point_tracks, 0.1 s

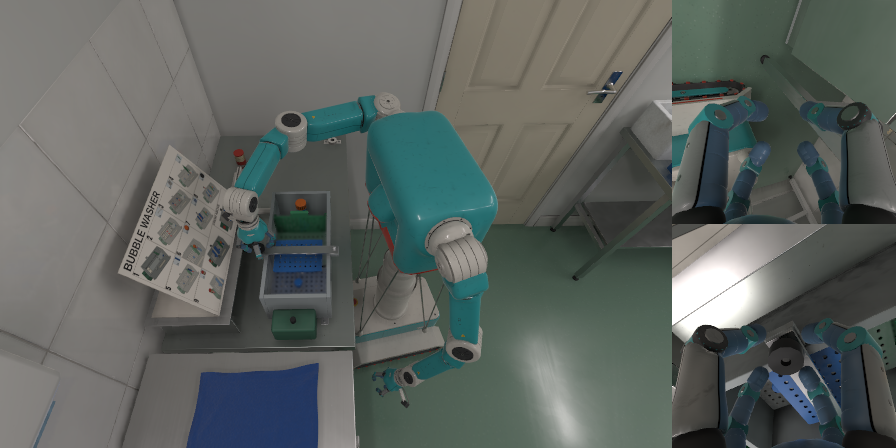R -236 71 1064, 4 60 80, 96 -24 14, 43, tips 0 -29 123, 29 0 123, 0 28 123, -29 0 123. L 174 622 1363, -46 49 74, -39 64 -66, 40, tips 0 27 123, 26 0 123, 0 -26 123, -26 0 123. Base. Camera 1883, -1 -59 -81
0: (248.6, 222.8, 0.968)
1: (247.5, 248.9, 1.060)
2: (268.1, 243.7, 1.068)
3: (0.000, -0.029, 0.123)
4: (0.029, 0.000, 0.123)
5: (0.000, 0.028, 0.123)
6: (-0.029, 0.000, 0.123)
10: (397.9, 377.0, 1.274)
11: (377.2, 389.1, 1.343)
12: (381.8, 374.8, 1.383)
13: (0.000, 0.027, 0.123)
14: (0.026, 0.000, 0.123)
15: (0.000, -0.026, 0.123)
16: (-0.026, 0.000, 0.123)
base: (0.000, 0.000, 0.000)

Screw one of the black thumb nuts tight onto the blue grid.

0: (248.7, 222.7, 0.967)
1: (249.5, 252.5, 1.051)
2: (266.1, 240.0, 1.076)
3: (0.000, -0.028, 0.123)
6: (-0.028, 0.000, 0.123)
14: (0.027, 0.000, 0.123)
15: (0.000, -0.027, 0.123)
16: (-0.027, 0.000, 0.123)
